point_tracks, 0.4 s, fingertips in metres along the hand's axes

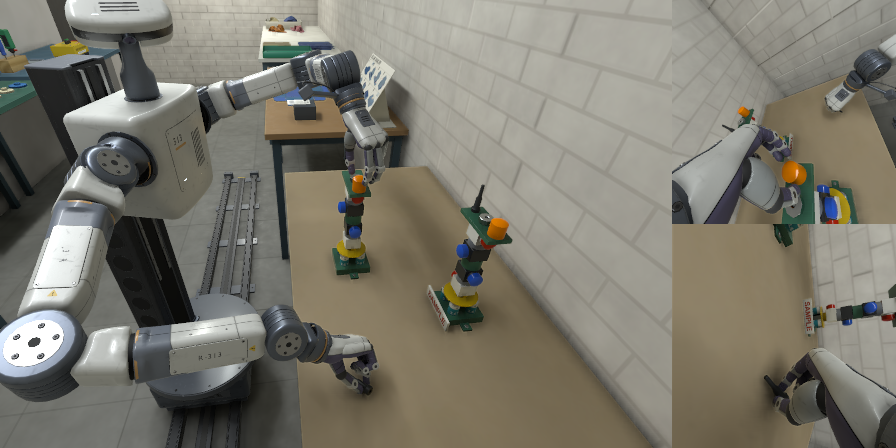R 51 316 683, 40 90 16, 69 -41 60, 0, tips 15 36 124, 16 58 125, 6 44 72, -10 40 64, -21 39 58. L 54 -113 776, -3 81 58, -60 -48 64, 41, tips 15 -19 124, 24 -75 126, 6 -76 126, -10 -40 66, -22 -39 60. Base. Camera 669, 3 -81 -59
0: (336.8, 330.6, 0.663)
1: (357.5, 385.7, 0.677)
2: (363.9, 378.7, 0.689)
3 thumb: (0.015, 0.036, 0.124)
4 index: (0.016, 0.058, 0.125)
5 middle: (0.006, 0.044, 0.072)
6 ring: (-0.010, 0.040, 0.064)
7 little: (-0.021, 0.039, 0.058)
10: (363.4, 120.5, 0.707)
11: (350.5, 167.9, 0.796)
12: (368.2, 178.4, 0.757)
13 thumb: (0.015, -0.019, 0.124)
14 index: (0.024, -0.075, 0.126)
15 middle: (0.006, -0.076, 0.126)
16 ring: (-0.010, -0.040, 0.066)
17 little: (-0.022, -0.039, 0.060)
base: (0.000, 0.000, 0.000)

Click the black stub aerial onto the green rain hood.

0: (336.9, 331.0, 0.664)
1: (357.3, 386.2, 0.677)
2: (364.0, 379.1, 0.690)
3 thumb: (0.017, 0.057, 0.116)
4 index: (0.019, 0.038, 0.117)
5 middle: (0.006, 0.044, 0.068)
6 ring: (-0.010, 0.040, 0.060)
7 little: (-0.020, 0.039, 0.055)
10: (363.5, 127.7, 0.715)
11: (352.4, 174.8, 0.800)
12: (366.3, 183.4, 0.769)
13 thumb: (0.015, -0.026, 0.124)
14 index: (0.024, -0.067, 0.125)
15 middle: (0.006, -0.069, 0.126)
17 little: (-0.021, -0.039, 0.060)
